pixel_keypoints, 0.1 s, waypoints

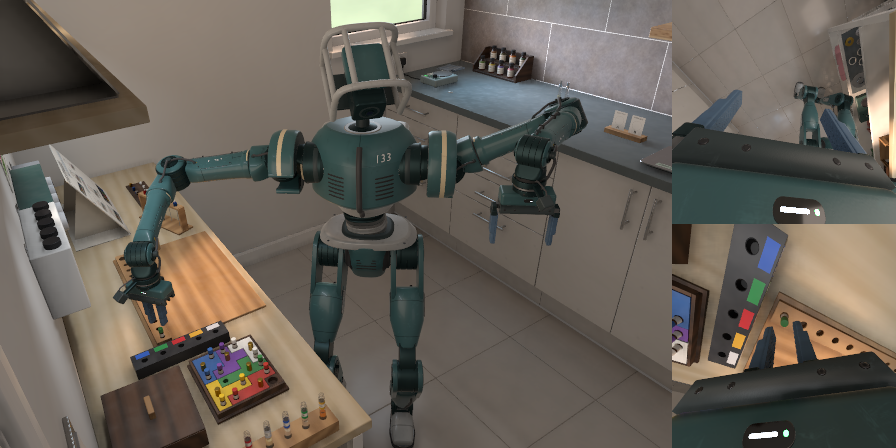R -476 254 1439, 4 86 51, -95 -13 29, 26. L 412 31 1204, 4 86 51, -99 -3 14, 110. Base. Camera 1013, -4 -86 -51

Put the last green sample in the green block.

R314592504331648504316644504 B500500500
